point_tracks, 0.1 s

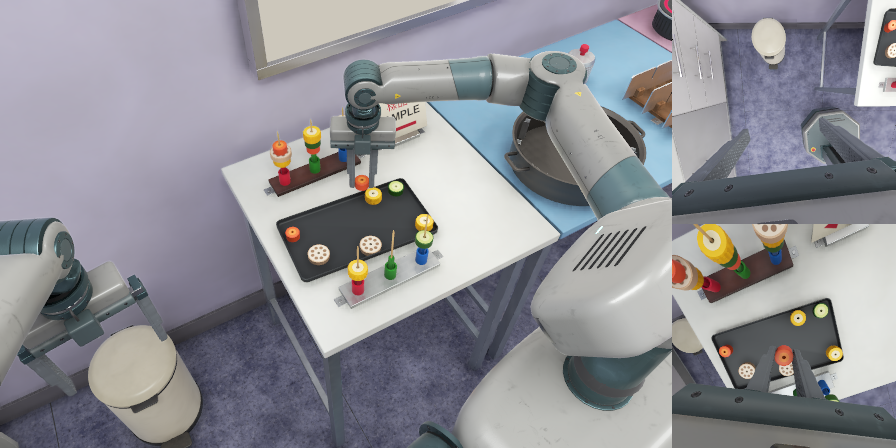R 57 -96 1199, 3 62 78, 100 2 -5, 31. L -319 192 781, 4 63 78, 81 -48 35, 128. Base. Camera 1014, -3 -63 -78
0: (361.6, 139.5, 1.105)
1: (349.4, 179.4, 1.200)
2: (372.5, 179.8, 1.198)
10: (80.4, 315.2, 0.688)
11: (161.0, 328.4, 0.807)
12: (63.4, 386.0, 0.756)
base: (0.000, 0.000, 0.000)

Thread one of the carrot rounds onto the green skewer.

0: (372.3, 142.0, 1.039)
1: (366.4, 185.1, 1.132)
2: (375.9, 184.2, 1.133)
10: (80.6, 315.0, 0.688)
11: (161.1, 328.2, 0.807)
12: (63.4, 385.7, 0.756)
